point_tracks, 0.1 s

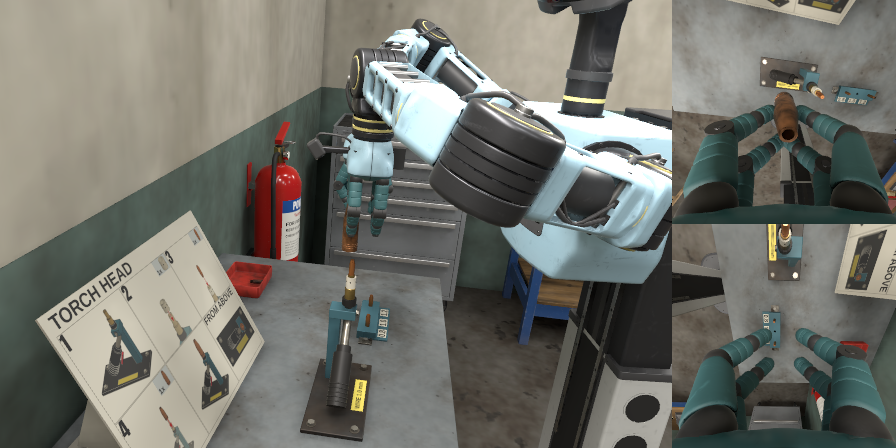R 48 -38 1003, -7 94 33, -99 -10 7, 24, tips 19 -20 131, 19 20 131, -19 19 131, -19 -19 131. L 42 2 810, -8 93 35, 1 -35 94, 16, tips 18 17 130, 19 -15 130, -19 -5 130, -19 5 130. Base. Camera 602, 7 -94 -34
0: (366.6, 138.3, 0.964)
1: (372.6, 203.5, 1.002)
2: (349.2, 201.2, 1.005)
3: (0.019, -0.020, 0.131)
4: (0.019, 0.020, 0.131)
5: (-0.019, 0.019, 0.131)
6: (-0.019, -0.019, 0.131)
10: (370.5, 145.9, 0.768)
11: (362.2, 220.3, 0.827)
12: (363.0, 228.7, 0.793)
13: (0.018, 0.017, 0.130)
14: (0.019, -0.015, 0.130)
15: (-0.019, -0.005, 0.130)
16: (-0.019, 0.005, 0.130)
base: (0.000, 0.000, 0.000)

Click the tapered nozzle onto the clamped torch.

0: (370.9, 132.3, 1.029)
1: (376.8, 193.5, 1.067)
2: (354.9, 191.6, 1.071)
10: (374.0, 148.0, 0.827)
11: (365.9, 218.3, 0.881)
12: (366.4, 223.1, 0.861)
13: (0.018, -0.010, 0.115)
14: (0.017, 0.027, 0.098)
15: (-0.019, 0.035, 0.094)
16: (-0.019, -0.035, 0.094)
